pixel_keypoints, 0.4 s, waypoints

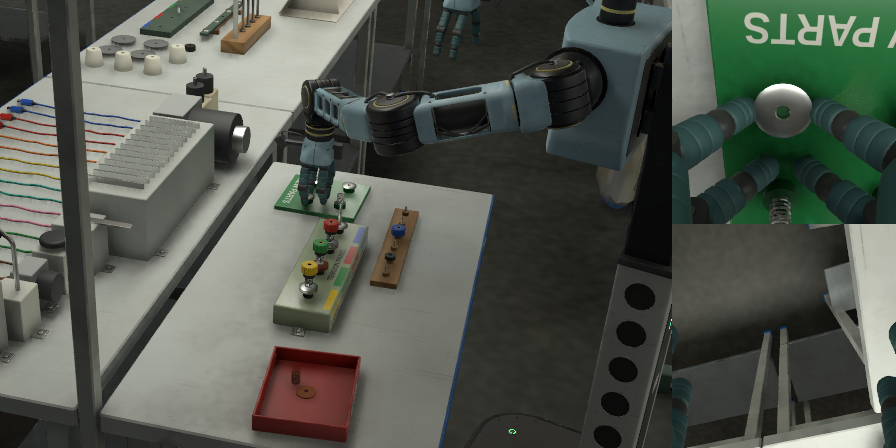R 263 -390 2231, -6 88 47, -48 39 -79, 112, tips 19 -66 131, 19 66 131, -19 66 131, -19 -66 131. L -41 -59 2122, -6 88 47, 22 -45 86, 27, tips 19 21 131, 19 -22 131, -19 -11 128, -19 13 128. Base. Camera 981, 6 -88 -47

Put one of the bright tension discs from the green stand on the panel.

R625152500630221500607244500 L483369496482444494479453500t500494498i500510497m500502500r500499500 B500500500
